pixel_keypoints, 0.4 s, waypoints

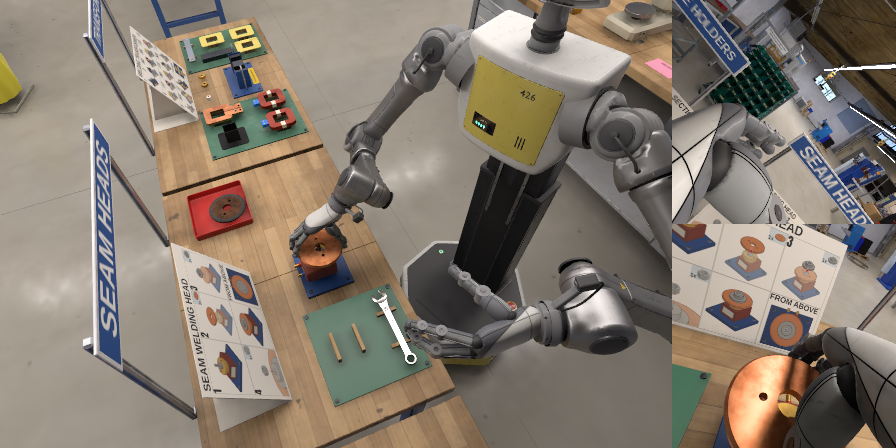R -40 74 1174, 8 75 65, -99 12 -1, 104, tips 8 -13 130, 25 124 127, 7 126 127, -12 122 126. L 154 114 638, -77 -46 45, 63 -68 38, 104, tips 9 10 133, 25 -112 135, 7 -113 135, -11 -113 131. Base. Camera 1121, -7 -60 -80

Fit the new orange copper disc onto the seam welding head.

R478481511504525511462532510t498539502i499477506m500487503r501492502 L672677500619566500576655500 B500499500
